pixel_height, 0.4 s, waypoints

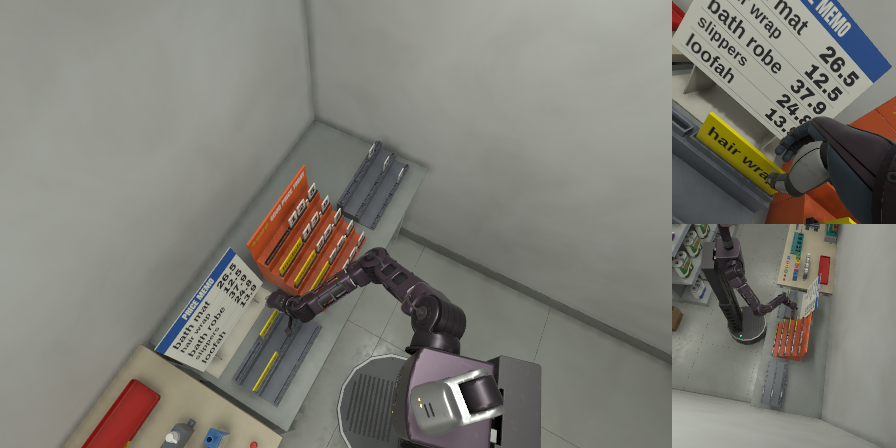R -216 1317 334, -12 99 7, -87 -14 48, 22, tips 12 23 104, 20 57 105, 5 57 105, -8 34 55, -18 33 50. Base. Camera 1483, -1 90 45, 100 1 0

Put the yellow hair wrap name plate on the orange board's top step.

R276308140500500500488t500506500i500494500m500494500r500500500l501500499
